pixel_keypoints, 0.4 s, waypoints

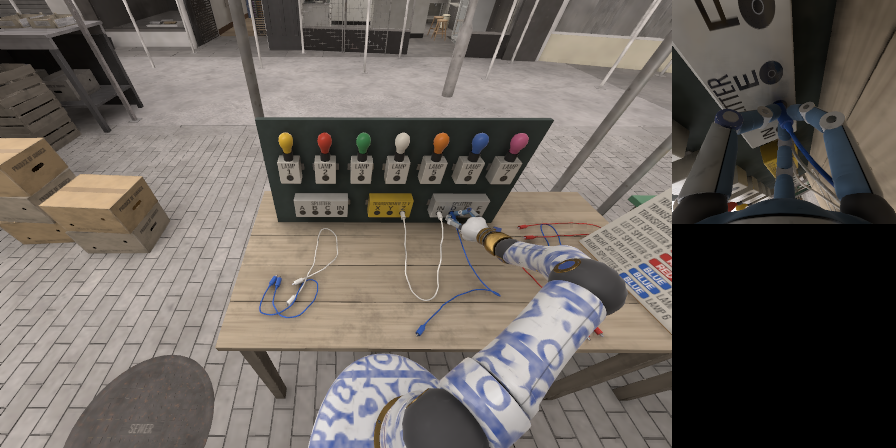R 443 -27 967, -25 -42 87, -57 79 22, 10, tips 0 -13 144, 9 7 145, -12 8 145. Base. Head 0 46. Camera 774, 0 -70 -72

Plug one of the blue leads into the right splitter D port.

R638510501617486502613492499t500512494i483490488m516490490 B501500501
